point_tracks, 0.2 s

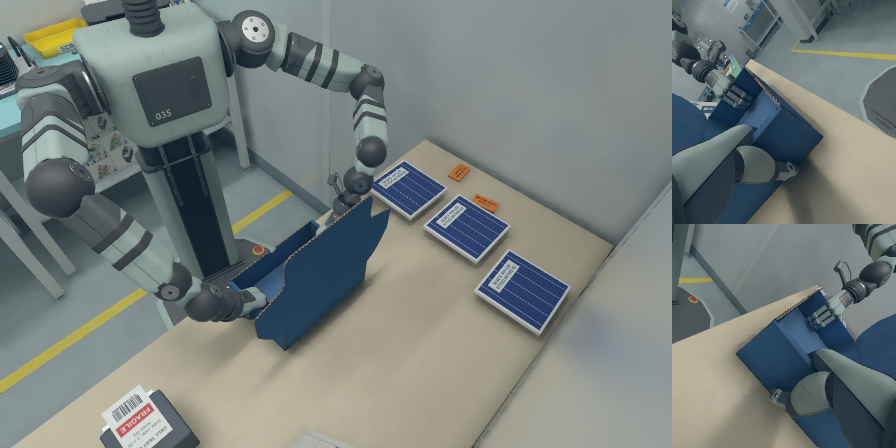R -191 205 986, -5 67 74, 69 -51 51, 6, tips 13 36 103, 18 54 104, 3 56 104, -11 55 101. L -19 57 1120, 2 61 79, 68 -59 43, 10, tips 13 -37 105, 17 -63 105, 4 -57 105, -10 -57 102. Base. Camera 1710, 2 -65 -76
0: (244.2, 283.8, 0.897)
1: (245.0, 318.0, 0.979)
2: (254.2, 310.9, 0.993)
3: (0.013, 0.036, 0.103)
4: (0.018, 0.054, 0.104)
5: (0.003, 0.056, 0.104)
6: (-0.011, 0.055, 0.101)
10: (325.6, 216.4, 1.025)
11: (331.4, 242.0, 1.127)
12: (323.3, 249.3, 1.114)
13: (0.013, -0.037, 0.105)
14: (0.017, -0.063, 0.105)
15: (0.004, -0.057, 0.105)
16: (-0.010, -0.057, 0.102)
base: (0.000, 0.000, 0.000)

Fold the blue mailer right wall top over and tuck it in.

0: (250.8, 290.6, 0.889)
1: (252.1, 323.7, 0.972)
2: (259.2, 318.1, 0.982)
3: (0.014, 0.045, 0.100)
4: (0.017, 0.050, 0.104)
5: (0.003, 0.055, 0.104)
6: (-0.010, 0.053, 0.101)
10: (332.6, 221.7, 1.016)
11: (336.5, 248.4, 1.115)
12: (331.1, 253.3, 1.106)
13: (0.013, -0.043, 0.103)
14: (0.018, -0.062, 0.105)
15: (0.003, -0.056, 0.105)
16: (-0.010, -0.055, 0.102)
